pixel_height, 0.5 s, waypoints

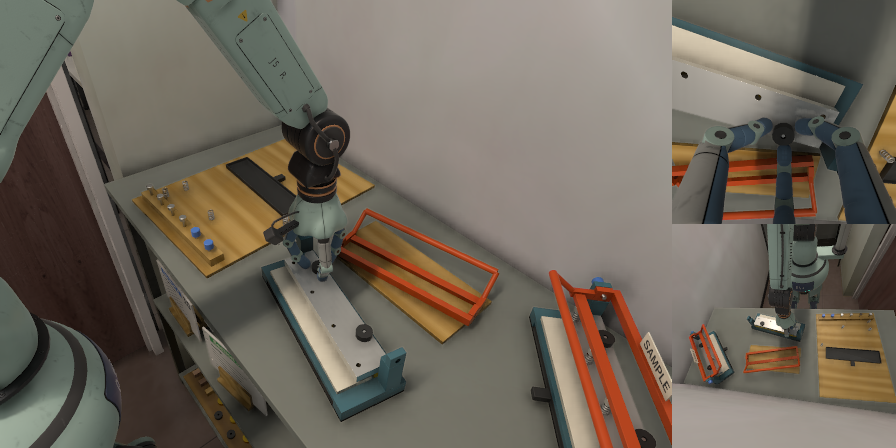R -16 545 563, 2 100 -1, -26 2 97, 31, tips 0 -24 147, 20 12 146, -20 12 147. Base. Camera 614, 2 63 78, 100 -3 0

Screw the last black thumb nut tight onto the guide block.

R317263069498381501499t500500500i500500500m500500500 B500500500
